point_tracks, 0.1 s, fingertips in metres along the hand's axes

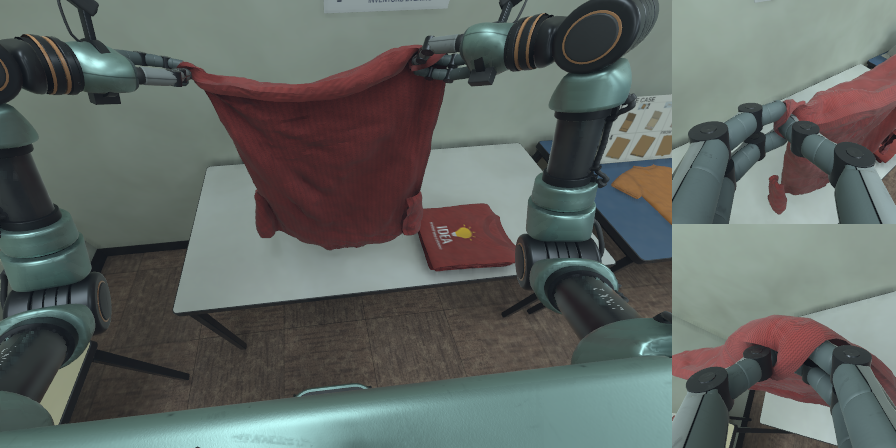R 152 -282 462, -59 -31 75, 76 10 64, 0, tips 0 -7 146, 12 2 147, -12 4 147. L -258 -249 439, 45 -40 80, 87 40 -29, 0, tips 0 3 146, 12 -7 147, -12 -4 146. Base. Head -6 54. Camera 917, 0 -58 -81
0: (493.0, 49.0, 0.373)
1: (418.8, 58.2, 0.456)
2: (425.1, 63.8, 0.469)
3 thumb: (0.000, -0.007, 0.146)
4 index: (0.012, 0.002, 0.147)
5 middle: (-0.012, 0.004, 0.147)
10: (94.2, 68.0, 0.343)
11: (183.6, 74.2, 0.436)
12: (175.1, 71.3, 0.442)
13 thumb: (0.000, 0.003, 0.146)
14 index: (0.012, -0.007, 0.147)
15 middle: (-0.012, -0.004, 0.146)
base: (0.000, 0.000, 0.000)
head: (-0.099, 0.950)

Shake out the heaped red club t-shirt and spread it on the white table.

0: (495.4, 43.5, 0.366)
1: (419.7, 53.7, 0.449)
2: (426.0, 59.6, 0.462)
3 thumb: (0.000, 0.024, 0.125)
4 index: (0.012, -0.023, 0.132)
5 middle: (-0.012, -0.022, 0.132)
10: (90.1, 62.4, 0.337)
11: (181.7, 69.9, 0.430)
12: (173.1, 67.0, 0.436)
13 thumb: (0.000, -0.028, 0.124)
14 index: (0.012, 0.019, 0.132)
15 middle: (-0.012, 0.019, 0.132)
